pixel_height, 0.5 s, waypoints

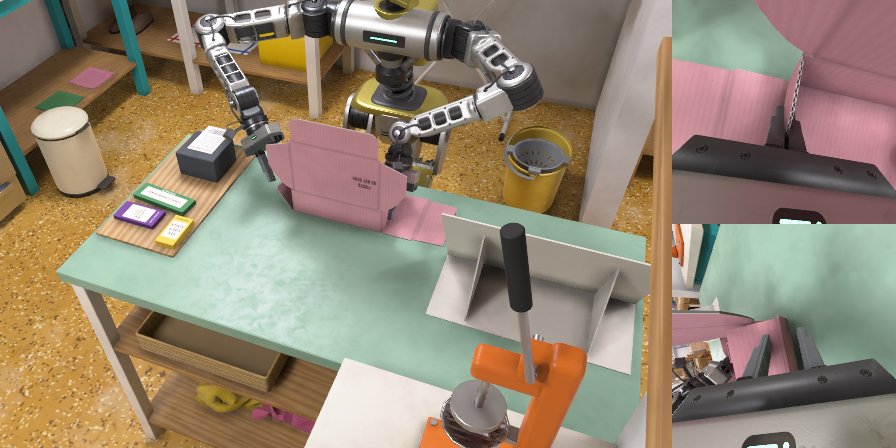R -178 984 1224, 37 68 -63, -71 64 28, 36. L 106 1042 1127, -18 87 -47, -93 0 37, 2. Base. Camera 1062, -2 69 72, 100 2 0

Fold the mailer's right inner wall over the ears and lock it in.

R298177083506500510541 L387217006502501499498 B500500500
